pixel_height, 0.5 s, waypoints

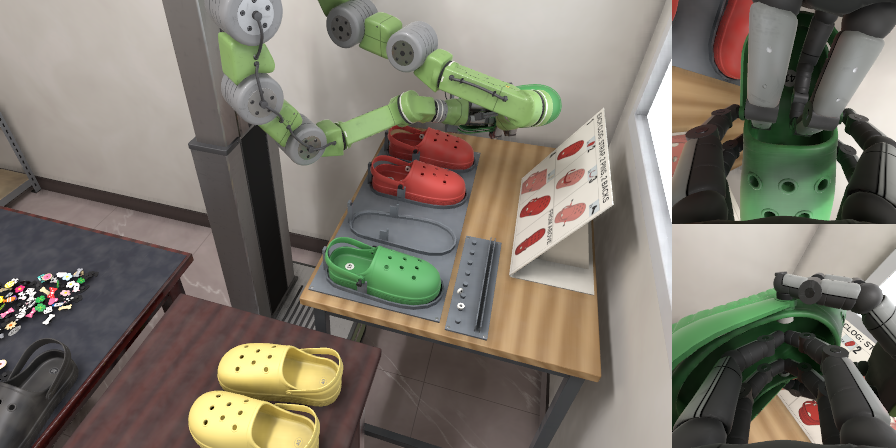R 398 669 1199, 94 23 24, 33 -52 -79, 0, tips 19 -5 147, 18 7 147, -18 5 145, -18 -5 146. L 417 661 1197, 3 51 86, -12 -85 51, 110, tips 19 70 145, 18 -56 151, -18 -47 148, -18 60 145. Base. Camera 898, -2 66 75, 100 3 0

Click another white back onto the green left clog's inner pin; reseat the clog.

R488122211499501501500t500505498i500495497m500500499r500500499 L498106251501500500485t500439498i500574479m500567470r500422474 B500500500
